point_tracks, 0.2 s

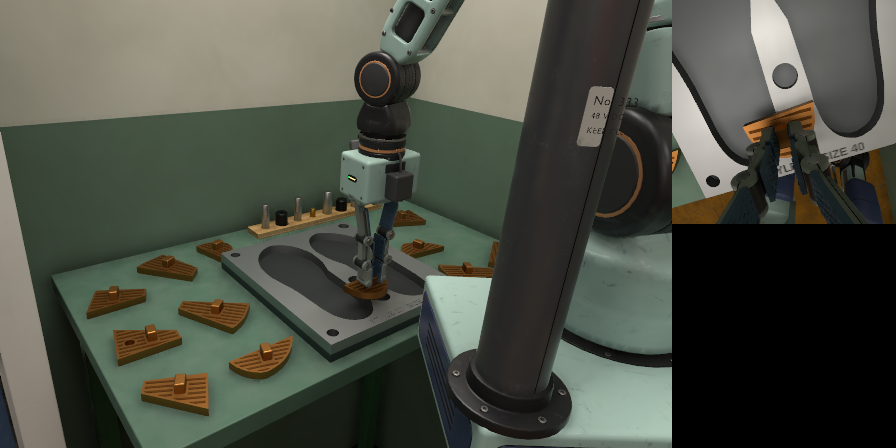R 54 69 754, -4 91 40, 81 -20 55, 12. Base. Camera 1284, 5 -92 -39
0: (377.0, 194.0, 0.705)
1: (362.4, 271.7, 0.745)
2: (379.0, 266.3, 0.762)
base: (0.000, 0.000, 0.000)

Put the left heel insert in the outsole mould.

0: (365.3, 200.5, 0.680)
1: (353.5, 279.7, 0.722)
2: (364.2, 275.9, 0.734)
